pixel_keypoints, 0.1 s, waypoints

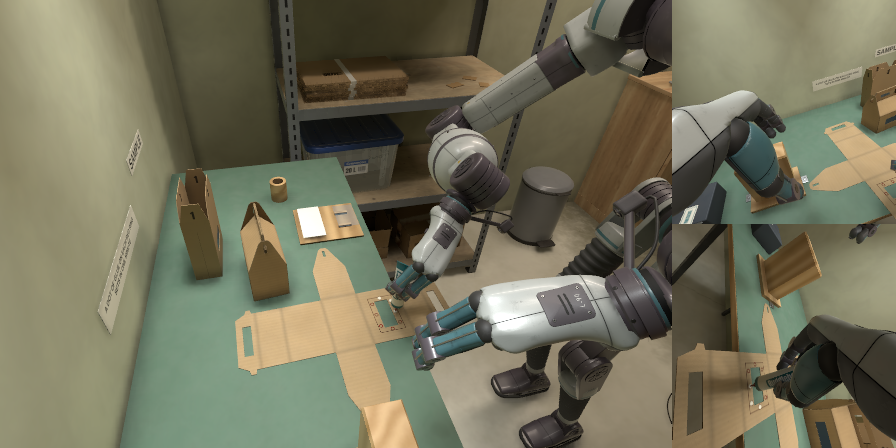R 135 123 824, -46 61 64, -43 48 -76, 14, tips 21 40 153, 30 76 154, 5 72 154. L 157 143 490, -27 55 79, 95 2 32, 90, tips 21 -3 153, 30 -113 155, 6 -113 154. Base. Camera 697, 0 -78 -62

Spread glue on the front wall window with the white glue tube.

R603535494567582488563591501t500507498i499495498m500499500 L693615501664668499590679502t500500500i500500500m500500500 B500500500
